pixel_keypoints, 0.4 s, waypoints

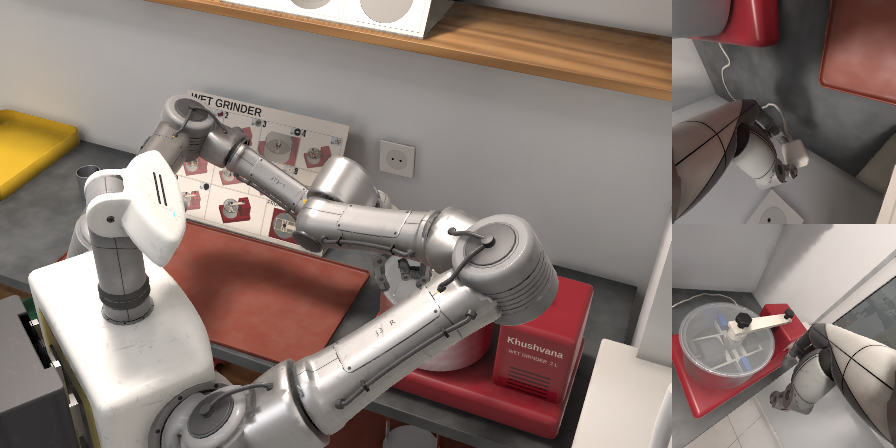R 111 96 1401, -1 81 59, 100 -5 9, 27, tips 14 20 134, 16 80 135, 7 47 80, -11 44 71. L 104 -18 1863, 6 -17 98, -73 -68 -7, 20, tips 14 -24 134, 17 -73 135, 7 -48 68, -11 -47 60. Base. Camera 1197, 1 -81 -59

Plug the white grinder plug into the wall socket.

R570498500549586500580584500t500500500i501500500m500500500r500500500 L560497500550461495555476498t504459484i506541481m500500500r500500500
